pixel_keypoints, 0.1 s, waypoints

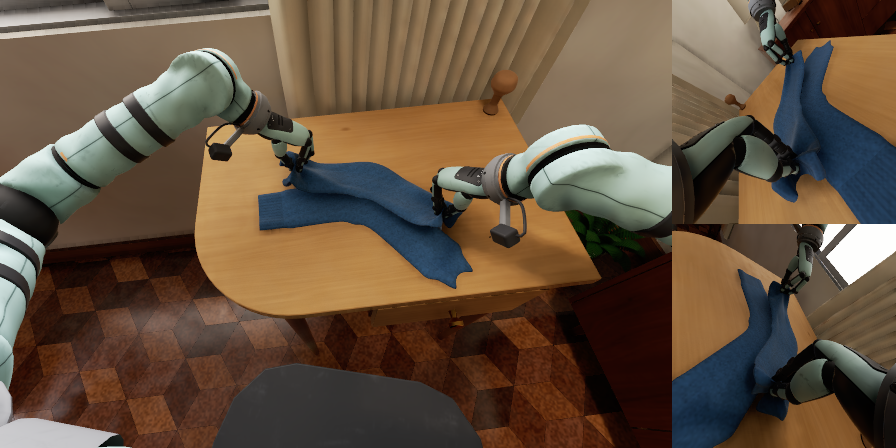R 175 -24 514, 2 49 87, -67 -64 38, 0, tips 13 32 105, 18 42 105, 4 42 105. L -70 -107 569, 2 48 88, -99 15 -6, 0, tips 12 -30 105, 18 -41 105, 4 -41 105. Base. Camera 650, -3 -49 -87

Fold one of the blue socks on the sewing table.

R626430486608506487595491490t505537478i497476486m500488492 L444358485449433487463431486t506462478i496524486m501511493 B500501500
